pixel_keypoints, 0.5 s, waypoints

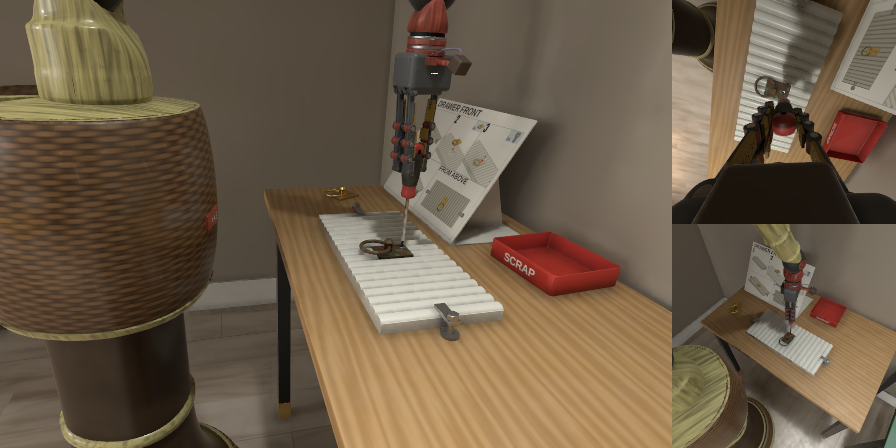R 138 -113 772, -5 93 36, 83 -16 53, 31. Base. Camera 358, 4 -93 -37

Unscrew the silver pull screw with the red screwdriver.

R583302502575407509575404497 B500500500
